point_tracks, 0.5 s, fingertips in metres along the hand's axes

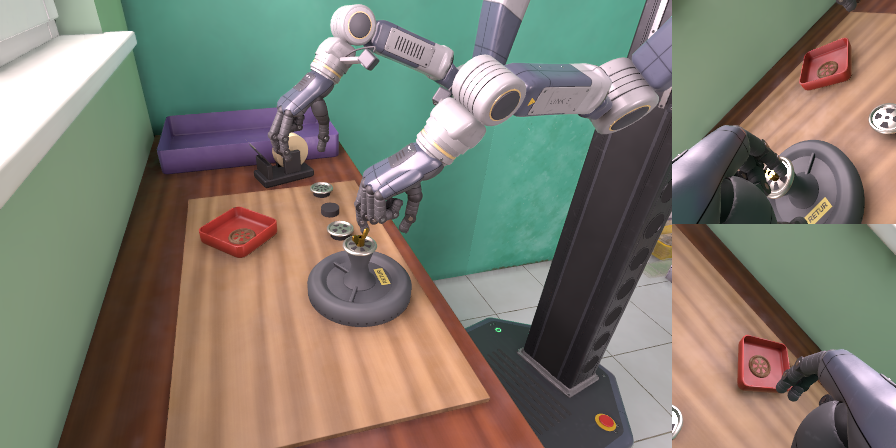R -61 -143 820, 0 85 53, -88 26 -40, 57, tips 15 10 124, 24 83 125, 6 83 125, -10 40 66, -22 40 60. L 76 2 659, 0 84 54, 100 -2 3, 27, tips 15 -19 124, 15 -78 126, 7 -43 74, -10 -40 65, -22 -39 59. Base. Camera 477, -1 -84 -54
0: (299.7, 84.0, 0.756)
1: (320.9, 144.3, 0.835)
2: (284.0, 152.0, 0.804)
3 thumb: (0.015, 0.010, 0.124)
4 index: (0.024, 0.083, 0.125)
5 middle: (0.006, 0.083, 0.125)
6 ring: (-0.010, 0.040, 0.066)
7 little: (-0.022, 0.040, 0.060)
10: (390.2, 150.9, 0.594)
11: (400.0, 223.7, 0.659)
12: (369.5, 224.3, 0.658)
13 thumb: (0.015, -0.019, 0.124)
14 index: (0.015, -0.078, 0.126)
15 middle: (0.007, -0.043, 0.074)
16 ring: (-0.010, -0.040, 0.065)
17 little: (-0.022, -0.039, 0.059)
base: (0.000, 0.000, 0.000)

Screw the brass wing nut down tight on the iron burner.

0: (300.2, 83.7, 0.755)
1: (321.3, 144.1, 0.835)
2: (284.5, 151.7, 0.804)
6 ring: (-0.010, 0.040, 0.065)
7 little: (-0.022, 0.040, 0.059)
10: (403.2, 158.5, 0.568)
11: (409.6, 231.0, 0.639)
12: (382.6, 236.9, 0.626)
13 thumb: (0.015, -0.018, 0.124)
14 index: (0.016, -0.074, 0.125)
17 little: (-0.021, -0.039, 0.059)
